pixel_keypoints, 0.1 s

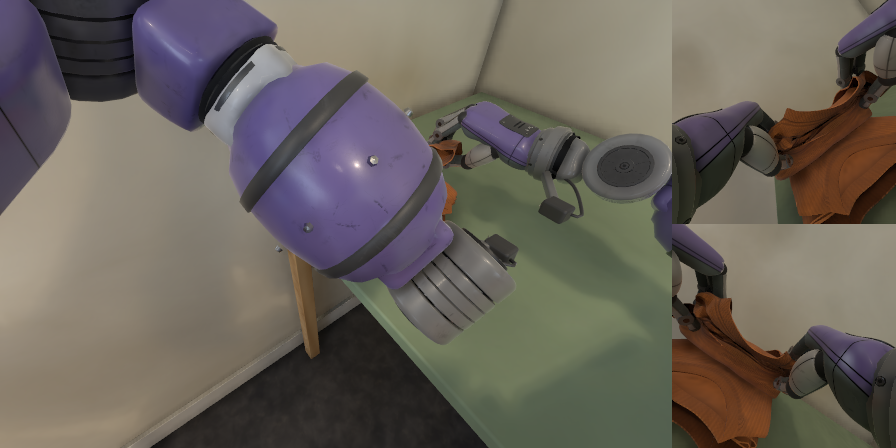R 158 -109 477, -45 16 88, -49 -86 -10, 2, tips 17 40 124, 21 59 126, 4 56 126, -13 50 122. L 32 -51 420, -21 6 98, 23 97 -1, 4, tips 15 -40 123, 21 -59 125, 4 -59 125, -13 -54 122. Base. Head 6 46. Camera 1147, 0 -70 -72

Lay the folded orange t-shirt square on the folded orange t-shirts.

R672365517602416512596401512t499510497i499490497m501497498r500500500 L559439520526468515523448513t501492498i499507498m500502499r500500500 B500500500 E499500
